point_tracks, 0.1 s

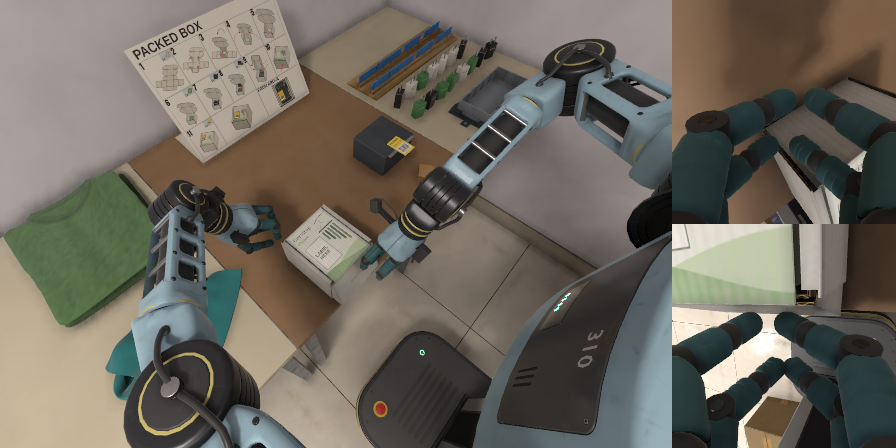R 86 89 631, -36 62 70, 66 -36 66, 7, tips 18 -21 131, 19 2 130, -19 7 132, -19 -7 132. L -148 20 673, 46 21 86, 73 -64 -24, 4, tips 19 20 130, 19 0 129, -19 -11 130, -19 12 130. Base. Camera 654, -2 -51 -86
0: (406.8, 231.5, 0.547)
1: (372.5, 268.7, 0.622)
2: (379.8, 262.9, 0.639)
3: (0.018, -0.021, 0.131)
4: (0.019, 0.002, 0.130)
5: (-0.019, 0.007, 0.132)
6: (-0.019, -0.007, 0.132)
10: (226.7, 220.2, 0.569)
11: (272.0, 228.6, 0.670)
12: (264.6, 235.4, 0.675)
13: (0.019, 0.020, 0.130)
14: (0.019, 0.000, 0.129)
15: (-0.019, -0.011, 0.130)
16: (-0.019, 0.012, 0.130)
base: (0.000, 0.000, 0.000)

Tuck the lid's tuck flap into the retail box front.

0: (410.8, 206.3, 0.567)
1: (374.2, 250.6, 0.622)
2: (380.2, 247.1, 0.642)
3: (0.018, -0.017, 0.131)
4: (0.019, 0.005, 0.131)
5: (-0.019, 0.004, 0.131)
6: (-0.019, -0.004, 0.131)
10: (216.3, 237.9, 0.548)
11: (267.1, 238.2, 0.646)
12: (259.8, 246.4, 0.654)
13: (0.019, 0.017, 0.130)
14: (0.019, -0.005, 0.131)
15: (-0.019, -0.016, 0.131)
16: (-0.019, 0.017, 0.131)
base: (0.000, 0.000, -0.001)
